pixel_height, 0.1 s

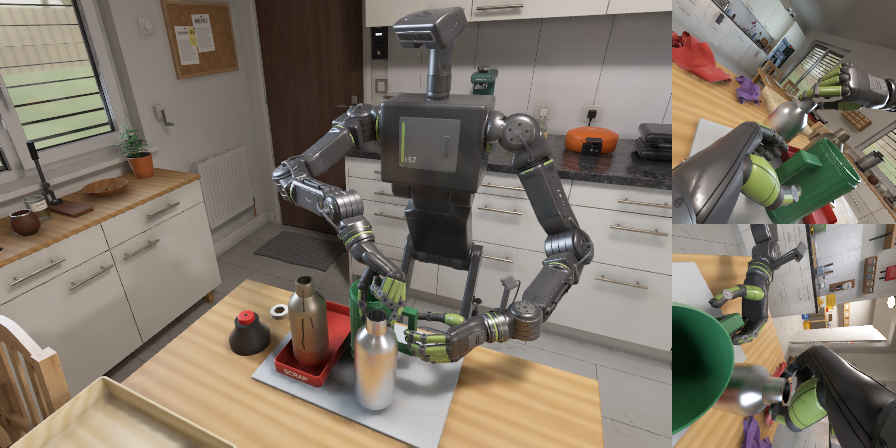R 55 484 572, -24 79 -57, 92 0 -39, 21, tips 15 21 124, 17 70 125, 6 45 63, -10 42 56, -22 42 51. L 144 574 645, -85 14 51, 51 0 86, 50, tips 15 -14 125, 21 -80 125, 3 -79 125, -13 -80 122, -28 -82 110. Base. Camera 703, -2 45 89, 100 5 0

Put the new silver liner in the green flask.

R377304247500500500485t505529491i503473491m500500500r499501499l500500500 L416325129500500500501t500500500i500500500m500500500r500500500l500500500
